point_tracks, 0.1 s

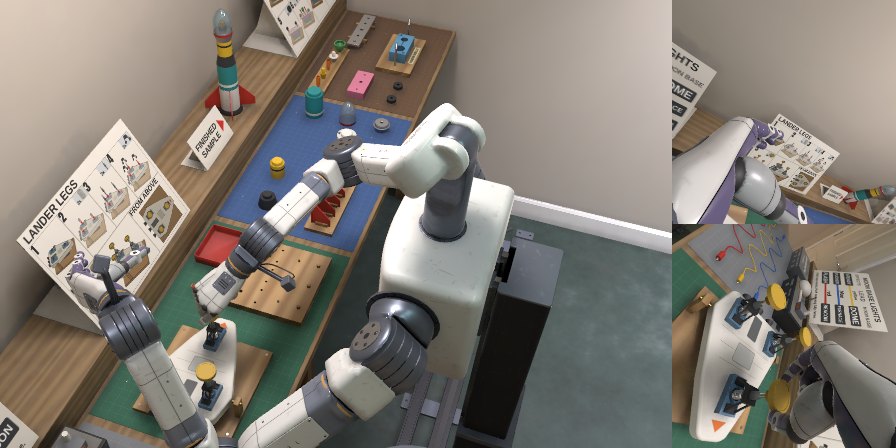R -272 193 1700, -38 45 81, -54 60 -59, 21, tips 12 22 124, 15 71 125, 7 45 63, -10 43 56, -22 42 51. L -381 54 1332, 13 -51 85, 97 -12 -22, 96, tips 15 12 123, 21 -106 124, 4 -106 125, -13 -107 122, -28 -104 102. Camera 2364, 1 -69 -72
0: (223.9, 290.9, 1.603)
1: (215.2, 305.7, 1.712)
2: (203.0, 318.4, 1.688)
3: (0.012, 0.022, 0.124)
4: (0.015, 0.071, 0.125)
5: (0.007, 0.045, 0.063)
6: (-0.010, 0.043, 0.056)
7: (-0.022, 0.042, 0.051)
10: (81.9, 296.9, 1.230)
11: (141.6, 251.1, 1.319)
12: (79.6, 258.8, 1.344)
13: (0.015, 0.012, 0.123)
14: (0.021, -0.106, 0.124)
15: (0.004, -0.106, 0.125)
16: (-0.013, -0.107, 0.122)
17: (-0.028, -0.104, 0.102)

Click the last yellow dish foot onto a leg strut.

0: (223.4, 294.2, 1.614)
1: (213.2, 311.0, 1.719)
2: (205.4, 319.1, 1.704)
3: (0.020, 0.060, 0.109)
4: (0.021, 0.033, 0.108)
6: (-0.011, 0.043, 0.056)
7: (-0.021, 0.042, 0.051)
10: (80.7, 297.1, 1.231)
11: (140.5, 251.3, 1.320)
12: (78.6, 259.0, 1.345)
